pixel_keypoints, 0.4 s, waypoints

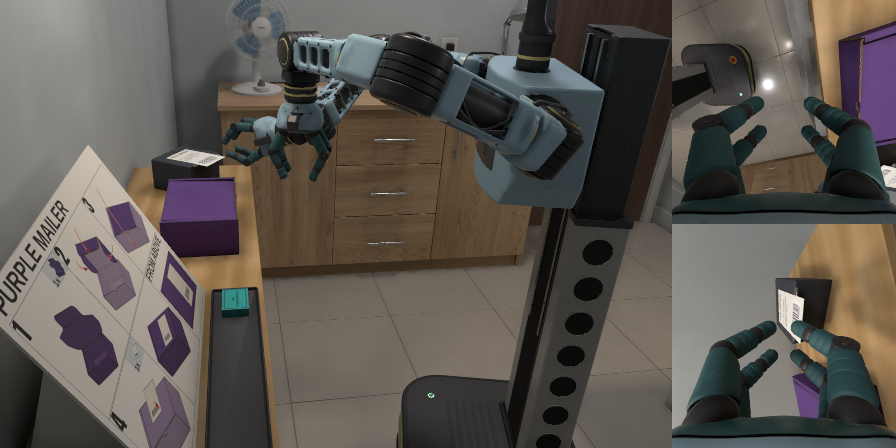R -233 -181 1318, -87 13 48, 29 91 29, 14, tips 19 -15 131, 19 15 131, -19 15 131, -19 -15 131. L -69 -104 1106, -4 90 43, -99 -8 9, 41, tips 19 28 131, 19 -29 131, -19 -28 131, -19 29 132. Base. Camera 535, 4 -90 -43

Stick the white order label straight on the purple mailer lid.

R439377508393379505397395504t500500499i500500499m500501500r500500500 L459327492438414497472423495t500506500i500495500m500494500r500505500 B500500500
